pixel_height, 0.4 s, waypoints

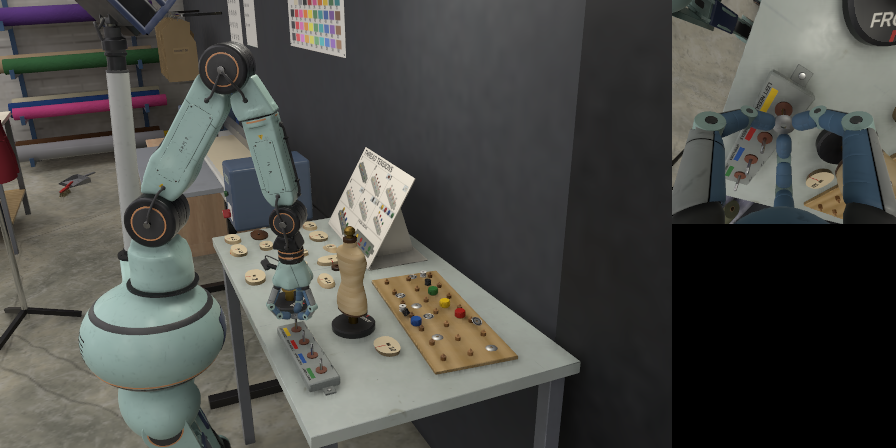R -129 724 1302, 0 100 0, 94 0 34, 21, tips 0 -19 132, 16 9 132, -15 9 132. Base. Camera 782, -2 35 94, 100 5 0

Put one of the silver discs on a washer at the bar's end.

R295317054500500500485t500505497i493496496m507496495 B500500500
